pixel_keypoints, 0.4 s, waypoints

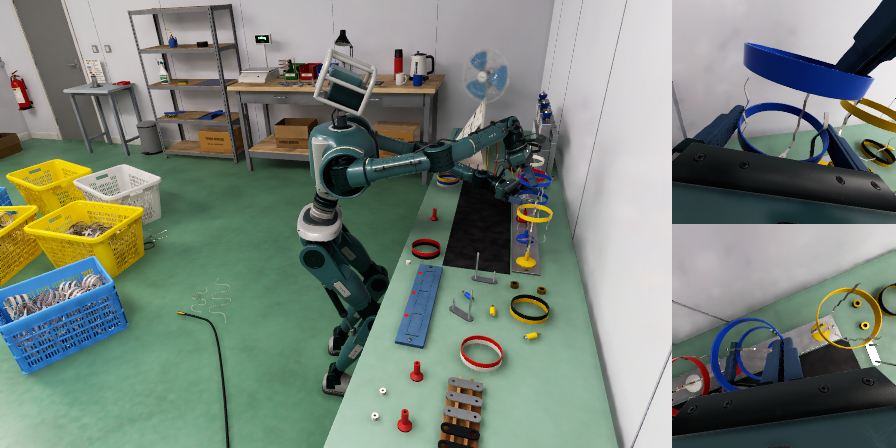R 674 -144 1511, 47 87 16, -50 41 -76, 3. L 710 -92 1586, 71 38 -59, -70 37 -61, 107. Base. Camera 887, -6 -88 -47

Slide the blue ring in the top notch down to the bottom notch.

R680389500695435497694437503 L663452506687477509700461504 B500500500
